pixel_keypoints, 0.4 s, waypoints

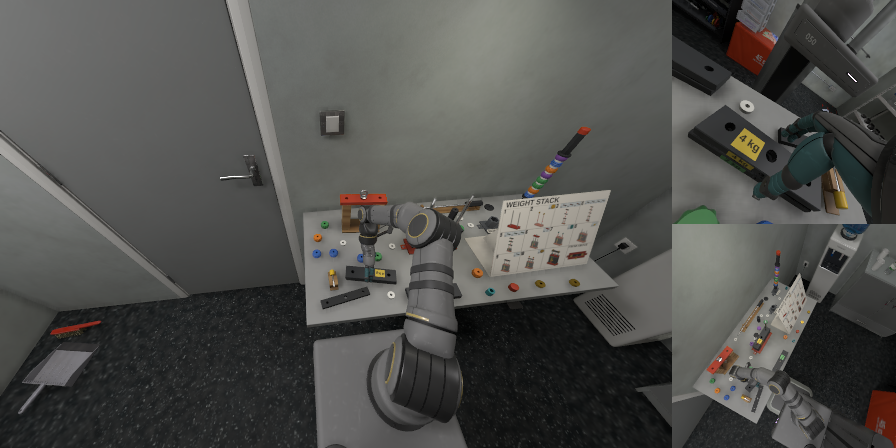R 129 172 840, 12 68 72, -19 73 -65, 72, tips 13 -3 105, 17 81 106, 4 82 106. Base. Camera 790, 0 -66 -75

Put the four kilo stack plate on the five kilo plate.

R533544519533558512532585522t500505500i500497500m500494500 B500500500
